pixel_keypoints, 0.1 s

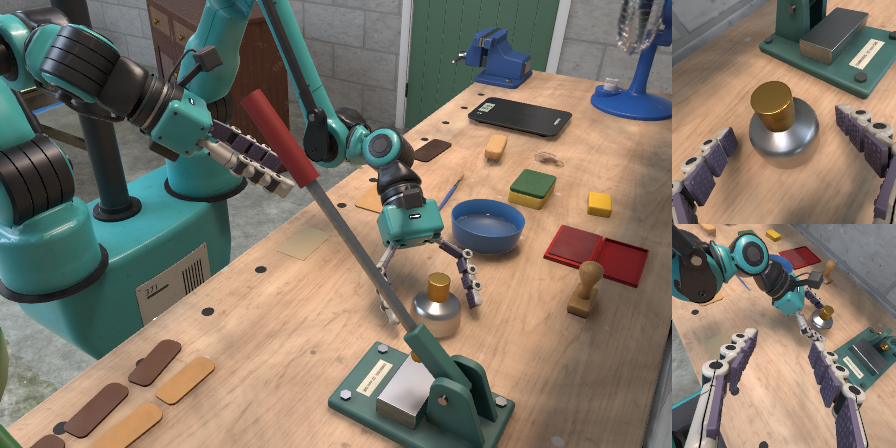R -82 -68 752, 76 41 50, 26 52 -81, 62. L 140 123 800, 23 91 -34, -96 15 -24, 108. Camera 554, 0 -84 -54

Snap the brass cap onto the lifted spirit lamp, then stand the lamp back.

R356353500 L575513500553644499642616501
